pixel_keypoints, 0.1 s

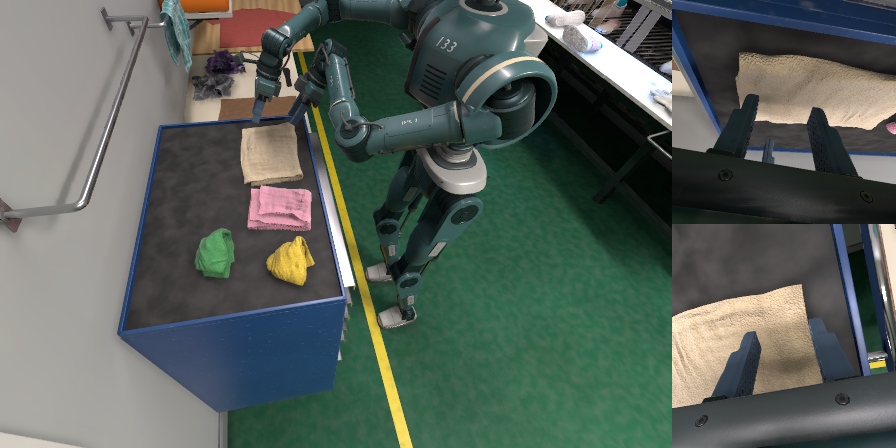R -241 -331 1022, -39 70 59, -16 -69 71, 46. L -127 -322 1019, -57 65 50, 19 69 -70, 46. Base. Camera 1639, 4 -62 -79

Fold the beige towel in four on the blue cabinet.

R430282501421347504420331501 L478285516458344517455327514
